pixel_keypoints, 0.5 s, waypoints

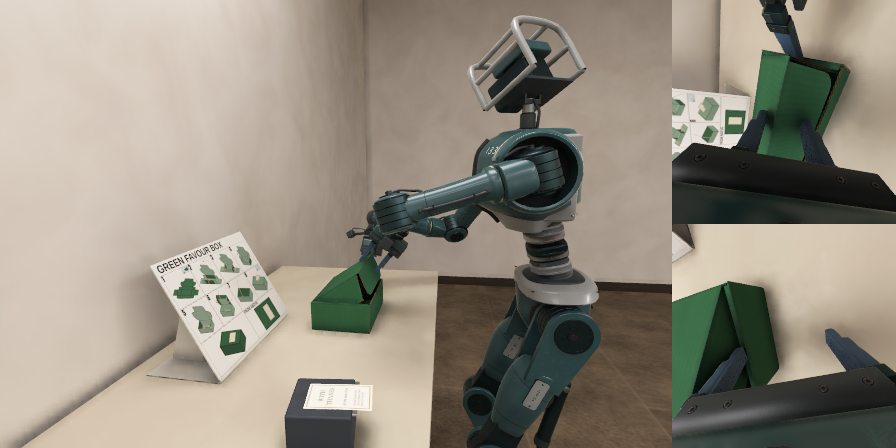R 97 178 1441, -23 96 -13, 19 17 97, 110. L 106 122 1278, -55 77 33, 79 61 -10, 47. Base. Camera 1266, -4 -99 -16

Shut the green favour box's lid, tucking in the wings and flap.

R534532497524582506529581500 L560526507535571505524549501 B500500500
